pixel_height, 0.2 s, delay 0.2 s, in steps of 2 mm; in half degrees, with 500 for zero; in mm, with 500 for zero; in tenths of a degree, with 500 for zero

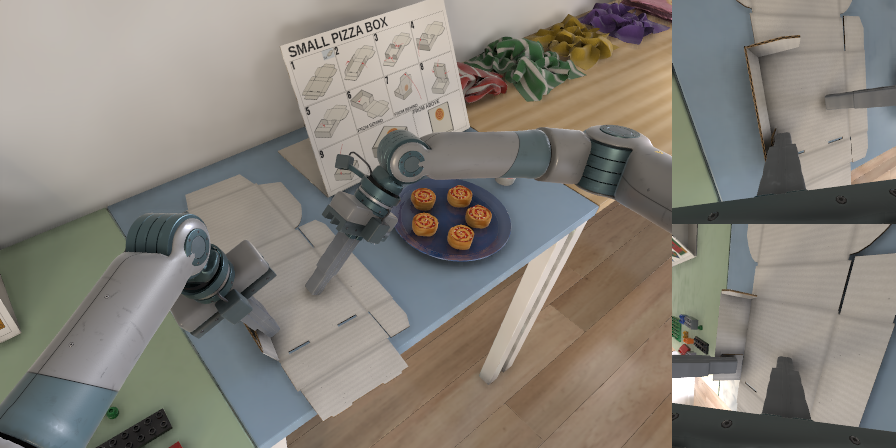R -26 665 515, -53 76 -39, 61 65 45, 0. L -94 646 423, 33 92 21, 77 -39 51, 0. Base. Camera 1421, 1 71 71, 100 -1 0

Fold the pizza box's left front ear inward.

R314289374500500498500 L267300396500500500501 B500500500
